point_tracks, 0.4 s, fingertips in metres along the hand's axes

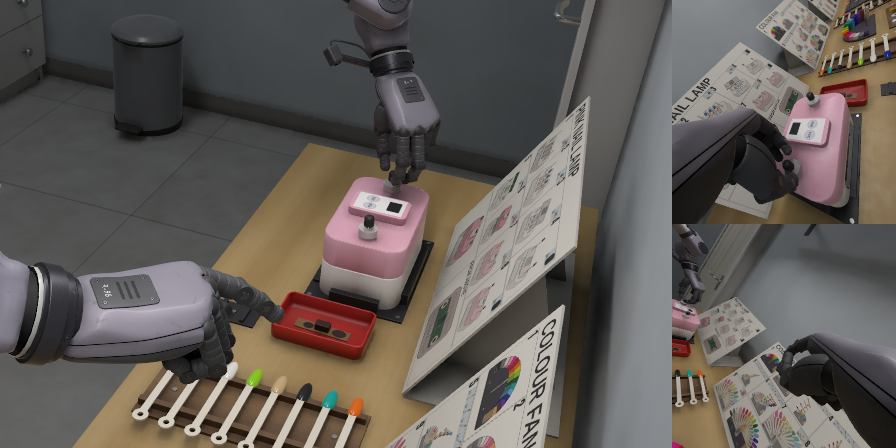R -97 109 690, 35 67 66, 84 -54 10, 0, tips 32 78 95, 26 110 122, 5 41 64, -11 37 59, -27 36 54. L 83 -80 1320, -9 84 53, -47 -51 72, 25, tips 15 -27 124, 22 -68 125, 5 -67 125, -11 -40 64, -27 -37 57. Base. Camera 759, 10 -84 -53
0: (129.9, 265.5, 0.611)
1: (197.2, 372.3, 0.689)
2: (219.4, 357.7, 0.691)
3 thumb: (0.032, 0.078, 0.095)
4 index: (0.026, 0.110, 0.122)
5 middle: (0.005, 0.041, 0.064)
6 ring: (-0.011, 0.037, 0.059)
7 little: (-0.027, 0.036, 0.054)
10: (402.5, 93.2, 1.256)
11: (383.8, 161.4, 1.336)
12: (399.7, 175.8, 1.303)
13 thumb: (0.015, -0.027, 0.124)
14 index: (0.022, -0.068, 0.125)
15 middle: (0.005, -0.067, 0.125)
16 ring: (-0.011, -0.040, 0.064)
17 little: (-0.027, -0.037, 0.057)
base: (0.000, 0.000, 0.000)

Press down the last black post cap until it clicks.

3 thumb: (0.032, 0.079, 0.095)
4 index: (0.027, 0.110, 0.122)
6 ring: (-0.011, 0.037, 0.058)
10: (403.0, 89.2, 1.253)
11: (384.1, 157.7, 1.333)
12: (400.4, 172.4, 1.300)
13 thumb: (0.015, -0.026, 0.125)
14 index: (0.023, -0.068, 0.125)
16 ring: (-0.011, -0.040, 0.066)
17 little: (-0.027, -0.038, 0.059)
